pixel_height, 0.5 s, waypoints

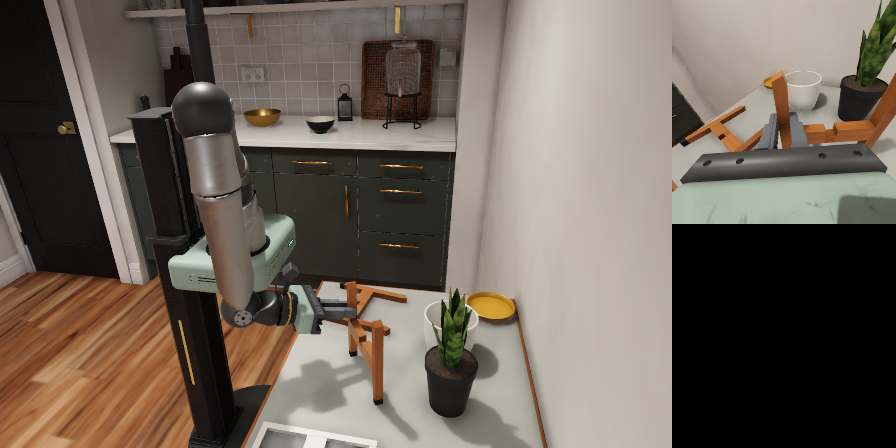R 7 553 773, 92 26 29, 30 0 -95, 15. Base. Camera 677, -1 42 91, 100 4 0

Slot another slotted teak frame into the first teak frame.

R348308124501500501523 B500500500
